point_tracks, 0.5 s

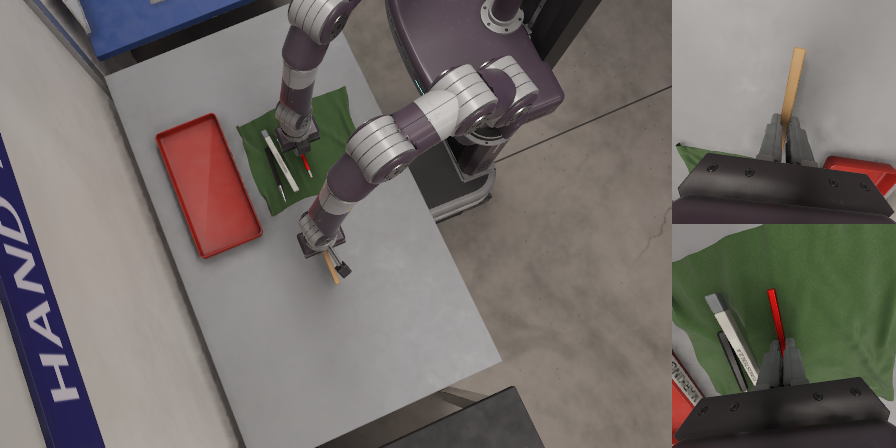R -90 -188 1521, 0 22 97, 92 -37 9, 8. L -30 53 1413, 2 21 98, -92 38 -7, 12. Base. Camera 1462, -1 -22 -98
0: (295.8, 129.0, 1.404)
1: (293.5, 149.1, 1.519)
2: (303.9, 145.1, 1.522)
10: (319.9, 235.7, 1.295)
11: (315.5, 248.4, 1.412)
12: (328.4, 243.1, 1.414)
base: (0.000, 0.000, 0.000)

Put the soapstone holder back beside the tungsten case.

0: (295.5, 125.6, 1.399)
1: (294.9, 145.7, 1.515)
2: (302.2, 142.3, 1.517)
10: (319.9, 235.6, 1.295)
11: (318.0, 247.4, 1.412)
12: (326.0, 244.1, 1.413)
